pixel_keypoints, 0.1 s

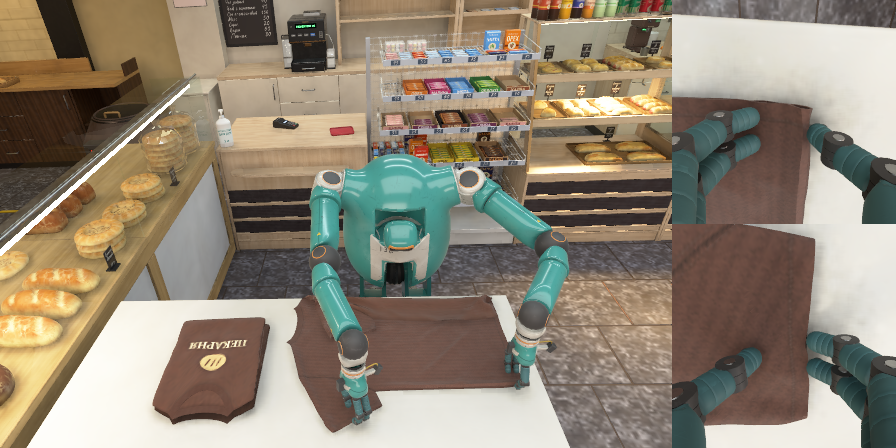R 46 492 1181, 2 87 49, 50 41 -76, 34, tips 0 -26 145, 12 25 147, -12 25 146. L 500 425 1242, 3 84 54, -3 54 -84, 35, tips 0 26 146, 12 -26 146, -12 -26 146. Base. Camera 1910, -5 -84 -54

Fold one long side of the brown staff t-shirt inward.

R516728500512766498521784503t500505500i500495500m500495500 L686681502679736504674716499t500495500i500504500m500504500 B500500500
